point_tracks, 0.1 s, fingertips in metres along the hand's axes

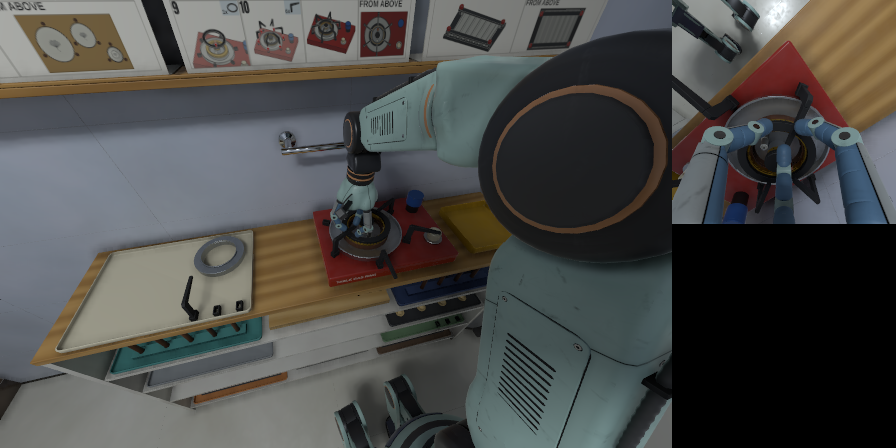R 44 7 606, -5 71 70, -55 -61 57, 29, tips 0 -23 146, 19 12 146, -19 11 146. Base. Head -23 45. Camera 584, 0 -71 -71
0: (357.3, 188.5, 0.522)
1: (357.6, 231.5, 0.592)
2: (346.4, 220.0, 0.620)
3 thumb: (0.000, -0.023, 0.146)
4 index: (0.019, 0.012, 0.146)
5 middle: (-0.019, 0.011, 0.146)
base: (0.000, 0.000, 0.000)
head: (-0.395, 0.784)

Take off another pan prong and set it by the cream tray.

0: (342.0, 192.0, 0.522)
1: (347.1, 233.9, 0.594)
2: (334.5, 223.4, 0.620)
3 thumb: (0.000, -0.024, 0.147)
4 index: (0.020, 0.012, 0.146)
5 middle: (-0.019, 0.012, 0.145)
head: (-0.394, 0.784)
